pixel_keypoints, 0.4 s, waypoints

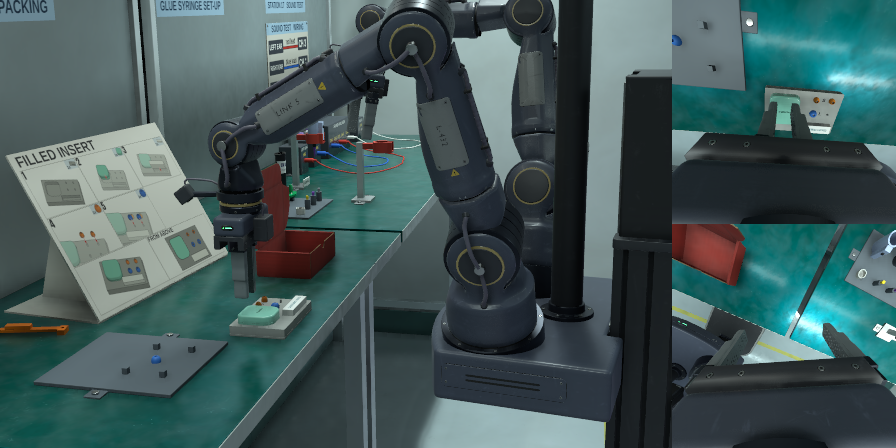R 49 -197 1862, -14 97 19, -23 -22 95, 110. L -138 96 1350, 2 97 24, 26 -23 94, 19. Base. Camera 1321, -3 -97 -23

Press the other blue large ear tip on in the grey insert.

R531273500530365500514353500 L321519406333636412319653404 B500500500
